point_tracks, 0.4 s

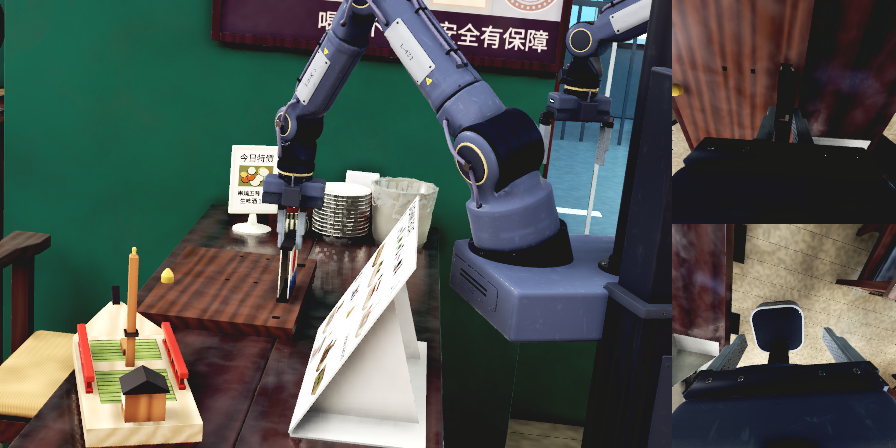R 448 -126 2062, -8 96 26, 97 1 26, 110. L -85 32 2019, -8 96 26, 99 10 -6, 22. Base. Camera 1433, 8 -96 -26
0: (579.4, 94.1, 2.031)
1: (539.3, 155.8, 2.045)
2: (601.4, 157.8, 2.079)
10: (294.1, 177.7, 1.988)
11: (300.3, 241.6, 2.018)
12: (278.2, 239.2, 2.021)
base: (0.000, 0.000, 0.000)

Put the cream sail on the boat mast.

0: (579.5, 94.1, 2.031)
1: (539.3, 155.7, 2.045)
2: (601.4, 157.8, 2.079)
10: (294.6, 167.6, 1.983)
11: (295.3, 231.2, 2.014)
12: (284.2, 230.1, 2.015)
